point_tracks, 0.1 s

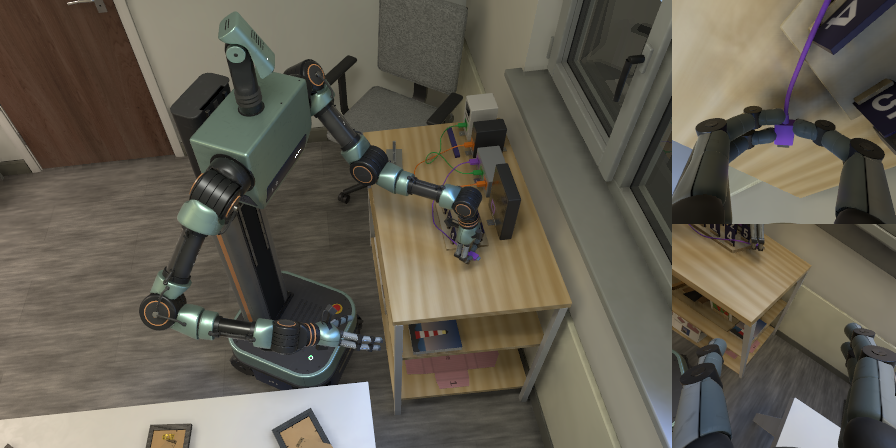R 70 292 1590, 85 4 52, 49 33 -81, 126, tips 0 -75 146, 12 74 147, -12 74 147. L 426 99 1847, 19 69 69, 66 -61 43, 11, tips 0 17 130, 12 -7 130, -12 -15 131. Base. Camera 1558, -8 -63 -77
0: (322.9, 332.6, 1.527)
1: (347.2, 317.6, 1.649)
2: (375.1, 343.0, 1.531)
3: (0.000, -0.075, 0.146)
4: (0.012, 0.074, 0.147)
5: (-0.012, 0.074, 0.147)
10: (467.8, 228.3, 1.764)
11: (471.8, 251.2, 1.854)
12: (466.3, 257.4, 1.841)
13: (0.000, 0.017, 0.130)
14: (0.012, -0.007, 0.130)
15: (-0.012, -0.015, 0.131)
base: (0.000, 0.000, 0.000)

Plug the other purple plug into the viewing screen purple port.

0: (322.8, 332.5, 1.527)
1: (347.1, 317.7, 1.649)
2: (375.1, 343.0, 1.531)
10: (459.6, 218.5, 1.761)
11: (464.8, 243.1, 1.846)
12: (461.7, 247.3, 1.837)
13: (0.000, -0.004, 0.115)
14: (0.012, 0.010, 0.120)
15: (-0.012, 0.003, 0.121)
